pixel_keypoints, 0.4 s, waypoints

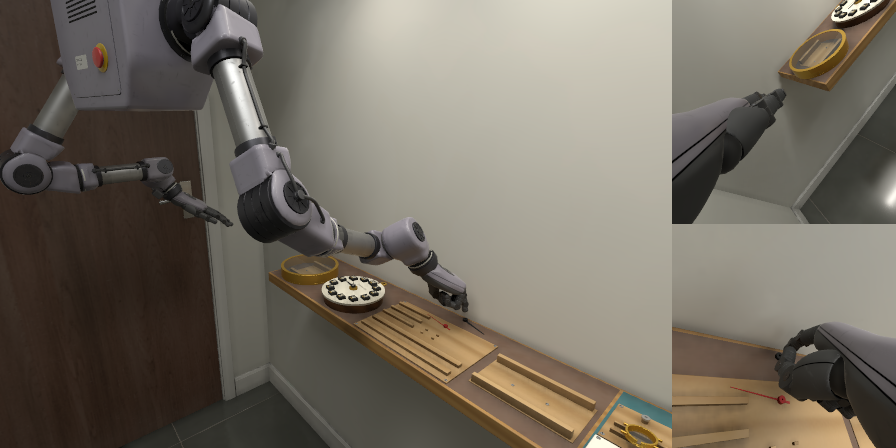R 247 208 862, 0 96 28, 99 -4 14, 0, tips 32 78 94, 26 110 121, 5 40 64, -11 38 59, -27 36 54. L -448 30 1197, 0 96 28, -95 9 -31, 29, tips 56 -104 75, 30 -143 96, 5 -153 102, -20 -145 97, -44 -123 85. Base. Camera 466, 0 -96 -28

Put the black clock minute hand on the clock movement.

R609563501601635500609634500t501500500i500501500m500500500r500500500l500500501 L358458501356513502368511500t500500500i500500500m500500500r500500500l500500500 B500500500
